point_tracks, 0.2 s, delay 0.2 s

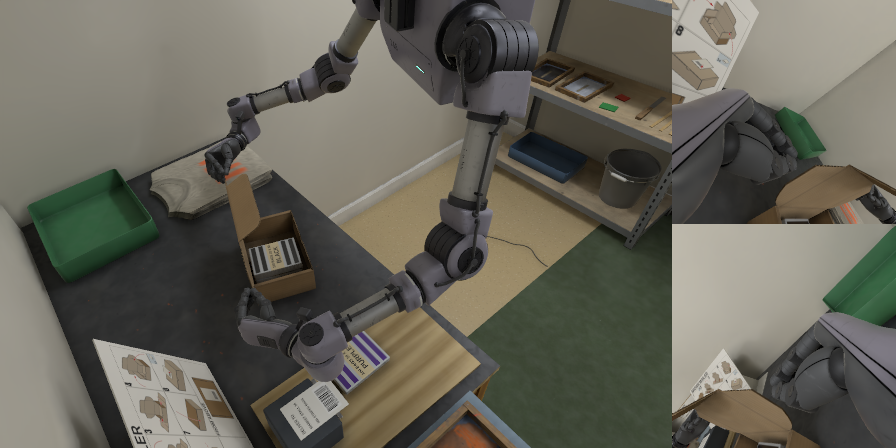R -321 -147 1299, 31 70 -64, -95 27 -16, 0, tips 13 38 124, 20 47 124, 5 50 125, -11 50 122, -29 52 110. L -183 151 989, -30 -61 74, 95 -27 16, 0, tips 15 -41 124, 21 -51 125, 5 -50 125, -11 -51 122, -36 -86 110. Base. Camera 978, -6 -71 -70
0: (214.9, 145.3, 1.376)
1: (224.6, 169.9, 1.301)
2: (217.6, 171.7, 1.298)
3: (0.013, 0.038, 0.124)
4: (0.020, 0.047, 0.124)
5: (0.005, 0.050, 0.125)
6: (-0.011, 0.050, 0.122)
7: (-0.029, 0.052, 0.110)
10: (259.3, 337.7, 0.901)
11: (254.1, 292.0, 0.991)
12: (245.0, 294.8, 0.988)
13: (0.015, -0.041, 0.124)
14: (0.021, -0.051, 0.125)
15: (0.005, -0.050, 0.125)
16: (-0.011, -0.051, 0.122)
17: (-0.036, -0.086, 0.110)
base: (0.000, 0.000, 0.000)

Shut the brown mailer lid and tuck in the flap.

0: (215.5, 147.3, 1.367)
1: (225.3, 172.3, 1.293)
2: (218.2, 174.1, 1.290)
3: (0.015, 0.044, 0.122)
4: (0.020, 0.050, 0.124)
10: (258.6, 332.6, 0.909)
11: (253.6, 287.7, 0.999)
12: (244.3, 290.5, 0.996)
13: (0.015, -0.044, 0.122)
14: (0.021, -0.048, 0.124)
15: (0.005, -0.050, 0.124)
16: (-0.012, -0.052, 0.122)
